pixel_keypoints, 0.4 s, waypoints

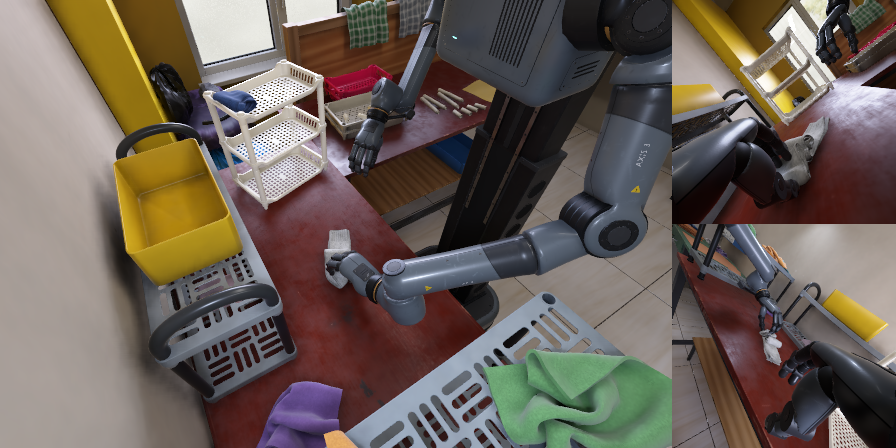R 97 -173 1003, -9 81 58, -47 48 -74, 52, tips 17 13 123, 27 81 125, 6 81 124, -16 81 121. L 27 124 843, -31 31 90, 61 79 -6, 27, tips 17 -25 124, 25 -68 125, 6 -68 124, -15 -69 121. Base. Camera 743, -3 -66 -75

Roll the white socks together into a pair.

R536357500536407503525421497t500500500i501500499m500499500r500500500 L527556504513578504505563503t499492500i500508500m500508500r500508500 B500500500
